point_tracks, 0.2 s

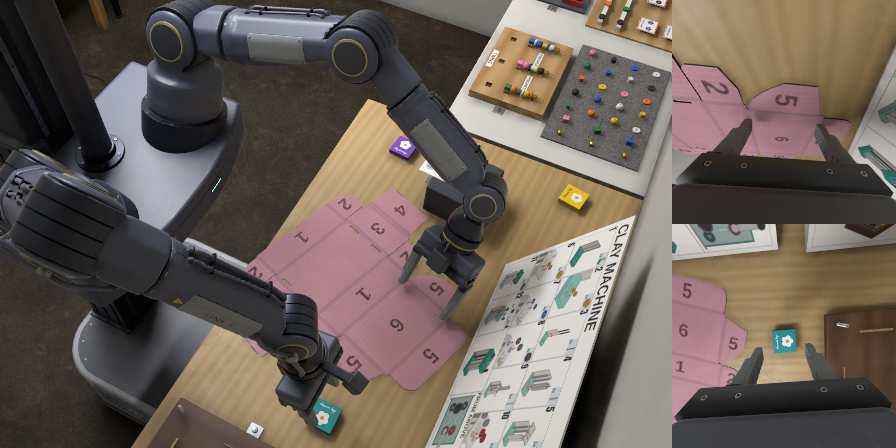R -23 271 1060, 16 62 77, -46 74 -50, 60. L 161 127 1232, -37 77 52, 69 61 -40, 90. Base. Camera 1896, 0 -56 -83
0: (305.9, 362.5, 0.967)
1: (332.3, 376.2, 1.080)
2: (308.2, 420.7, 1.040)
10: (455.2, 243.5, 1.169)
11: (447.4, 313.7, 1.210)
12: (402.2, 274.2, 1.254)
base: (0.000, 0.000, 0.000)

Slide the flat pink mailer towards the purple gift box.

0: (305.8, 362.4, 0.967)
1: (332.2, 376.2, 1.080)
2: (308.1, 420.7, 1.040)
10: (453.7, 247.5, 1.181)
11: (446.2, 316.9, 1.222)
12: (401.4, 277.7, 1.266)
